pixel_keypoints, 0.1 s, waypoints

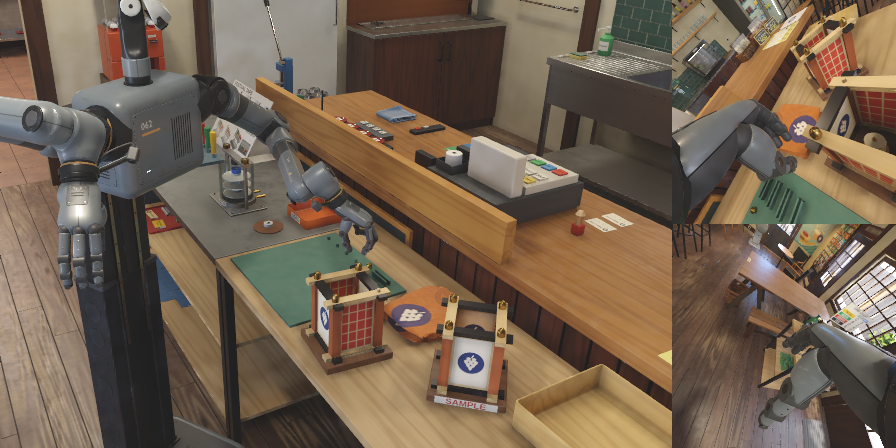R -406 65 1186, -2 90 44, 17 44 -88, 96, tips 17 -13 122, 29 106 123, 6 107 125, -18 107 121. L 58 66 1916, -1 89 45, -99 -7 12, 24, tips 17 -26 123, 25 -67 125, 6 -68 125, -13 -40 66. Base. Camera 1149, 2 -89 -45

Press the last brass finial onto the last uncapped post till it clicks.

R251458501265531501256581501 L519476529509533528527535528t500500500i501499500m500499500r500500500 B500500500
